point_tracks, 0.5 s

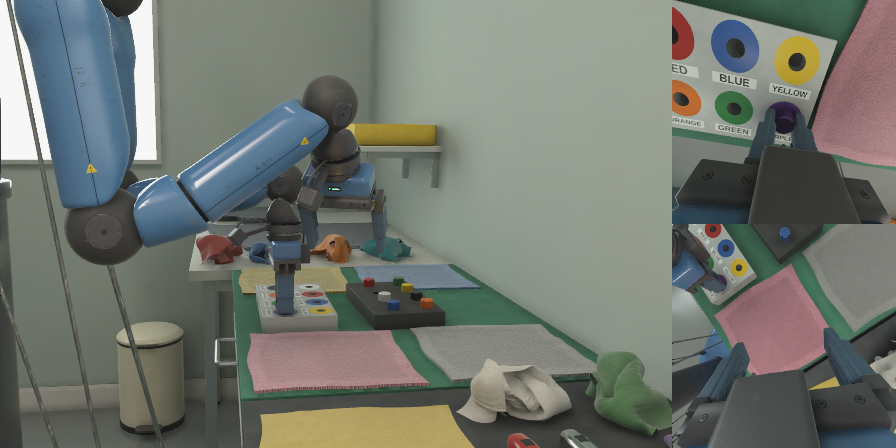R 15 23 1006, 11 80 58, 97 5 -25, 94. L -95 148 1236, -1 99 15, 19 15 -97, 23. Base. Camera 1181, 1 -99 -15
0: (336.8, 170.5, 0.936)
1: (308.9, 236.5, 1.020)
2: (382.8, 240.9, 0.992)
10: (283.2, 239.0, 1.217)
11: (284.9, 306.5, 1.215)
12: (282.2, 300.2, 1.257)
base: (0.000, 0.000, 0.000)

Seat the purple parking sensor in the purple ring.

0: (336.7, 170.7, 0.936)
1: (308.8, 236.7, 1.020)
2: (382.8, 241.0, 0.992)
10: (283.3, 239.2, 1.218)
11: (284.2, 305.0, 1.226)
12: (283.0, 302.0, 1.246)
